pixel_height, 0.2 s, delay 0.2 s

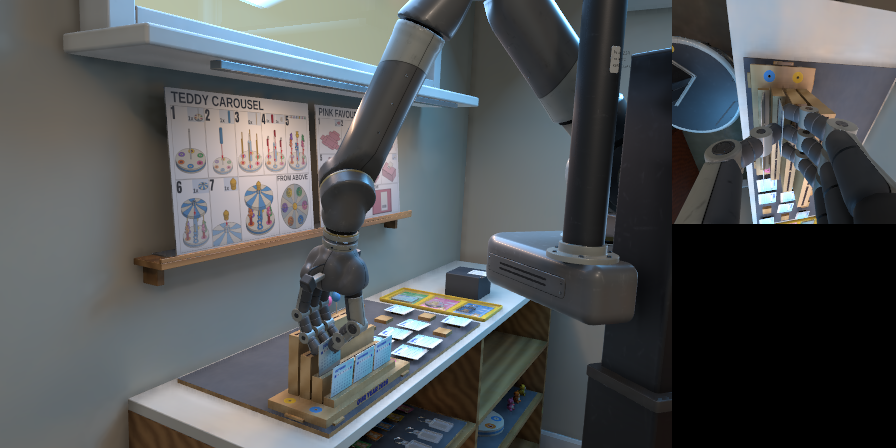R -4 344 963, -8 98 18, -83 -17 53, 0, tips 0 -14 175, 30 6 178, 0 6 178, -30 6 178. Base. Camera 478, 0 14 99, 100 -3 0

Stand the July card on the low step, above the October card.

R328339128492500504500t500506498i500497499m500498499r500496498 B500500500
